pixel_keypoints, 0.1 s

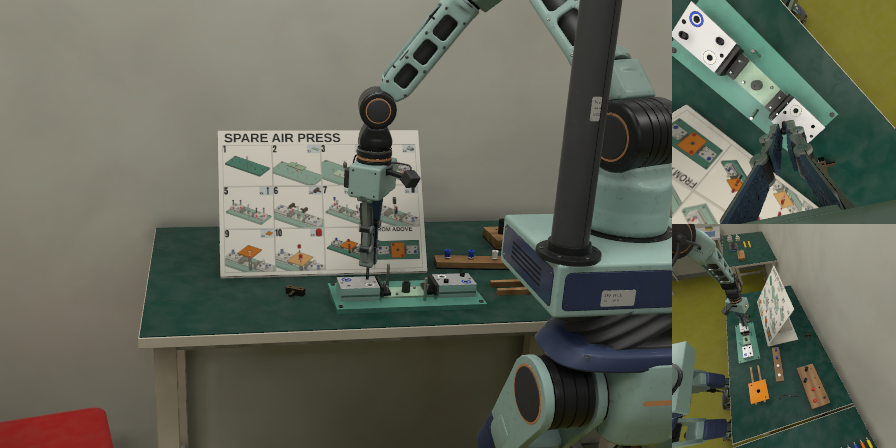R 61 58 1564, -4 94 33, -39 29 -87, 8. Base. Camera 649, 3 -94 -33

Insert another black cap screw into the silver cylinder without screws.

R535458501533546499530551503 B500500500
